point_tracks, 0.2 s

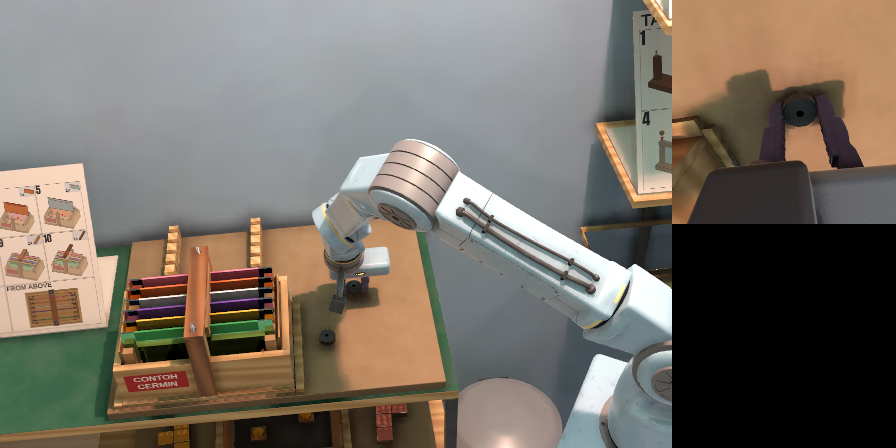R 18 113 1649, 4 60 80, 100 -10 2, 28. Base. Camera 1218, -7 -75 -66
0: (342.5, 246.9, 1.553)
1: (331.7, 286.8, 1.649)
2: (358.2, 284.2, 1.650)
base: (0.000, 0.000, 0.000)

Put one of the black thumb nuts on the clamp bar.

0: (341.1, 230.6, 1.528)
1: (337.5, 271.4, 1.623)
2: (349.2, 270.1, 1.624)
